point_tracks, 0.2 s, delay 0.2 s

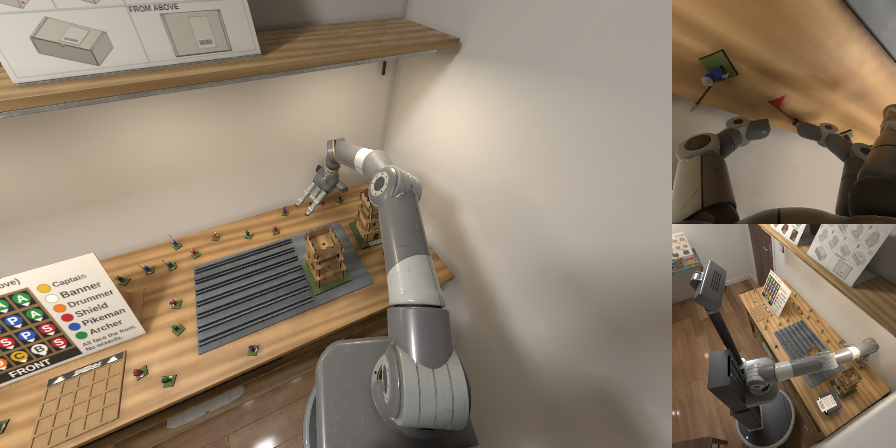R -71 -123 1120, -28 55 79, -62 53 -58, 32, tips 0 -29 158, 30 124 157, 0 26 160, -30 125 157. Base. Camera 1646, 0 -64 -77
0: (326.3, 178.8, 1.025)
1: (323.4, 194.0, 1.135)
2: (316.1, 199.2, 1.104)
3: (0.000, -0.029, 0.158)
4: (0.030, 0.124, 0.157)
5: (0.000, 0.026, 0.160)
6: (-0.030, 0.125, 0.157)
base: (0.000, 0.000, 0.000)

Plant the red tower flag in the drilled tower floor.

0: (326.0, 179.8, 1.030)
1: (323.2, 194.7, 1.141)
2: (315.9, 199.9, 1.110)
4: (0.030, 0.125, 0.157)
5: (0.000, 0.027, 0.160)
